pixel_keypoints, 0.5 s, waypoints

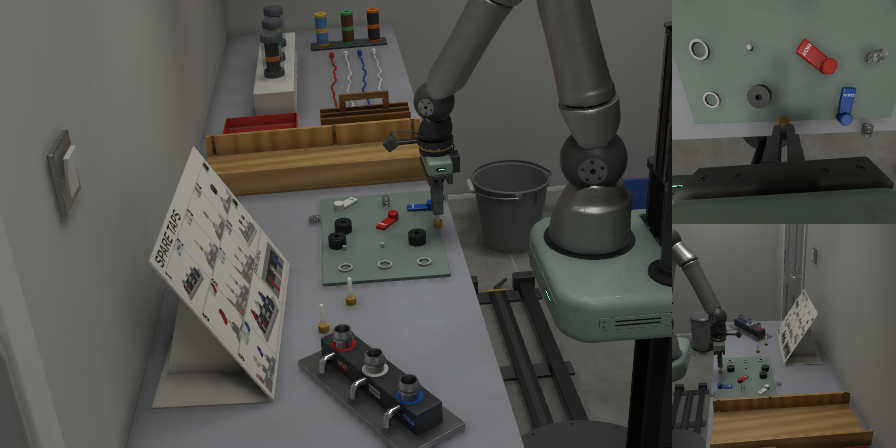R 202 -34 1860, 8 88 46, -7 -46 89, 7. Base. Camera 1710, -8 -88 -46

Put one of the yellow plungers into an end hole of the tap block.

R567412407570504411568497409 B500500500
